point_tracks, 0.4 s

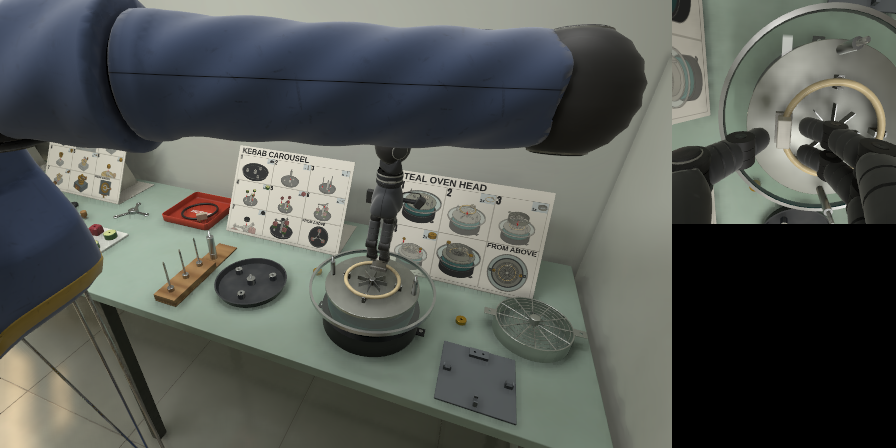R 116 62 939, -2 87 50, -36 46 -81, 28, tips 0 -26 176, 15 24 178, -15 25 178. Base. Camera 725, 0 -85 -53
0: (386.0, 204.9, 0.879)
1: (384.1, 243.2, 0.959)
2: (379.1, 253.1, 0.920)
3: (0.000, -0.026, 0.176)
4: (0.015, 0.024, 0.178)
5: (-0.015, 0.025, 0.178)
base: (0.000, 0.000, 0.000)

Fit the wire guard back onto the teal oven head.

0: (419.4, 192.4, 0.839)
1: (414.8, 233.1, 0.919)
2: (410.8, 243.2, 0.880)
5: (-0.015, 0.024, 0.178)
